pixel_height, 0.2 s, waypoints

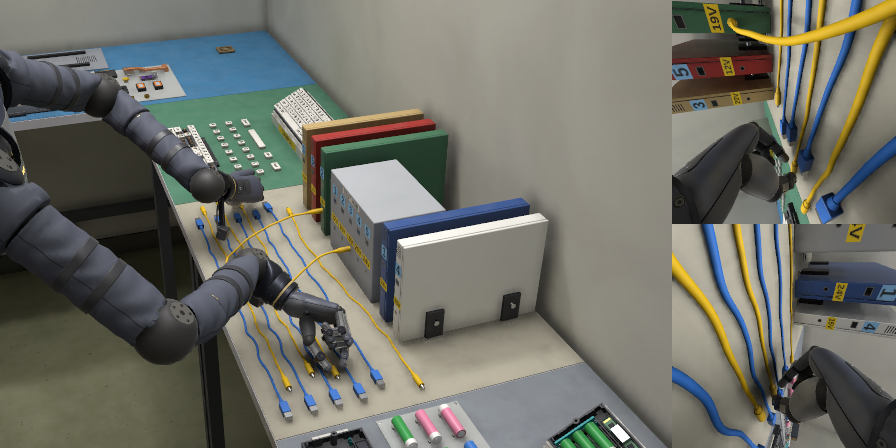R 5 963 1173, 27 60 -75, 94 0 34, 3, tips 15 33 124, 16 60 126, 6 43 74, -10 40 66, -21 39 59. L -212 963 1760, -27 60 75, -94 0 -33, 7, tips 15 -31 124, 15 -63 125, 6 -43 74, -10 -40 66, -22 -39 60. Base. Camera 983, 0 50 86, 100 -1 0

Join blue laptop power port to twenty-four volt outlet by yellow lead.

R333365013500500500501t500500500i500500500m500500500r500500500l500500499 L241202013500500500501t500500500i500500500m500500500r500500500l500500500 B500500500
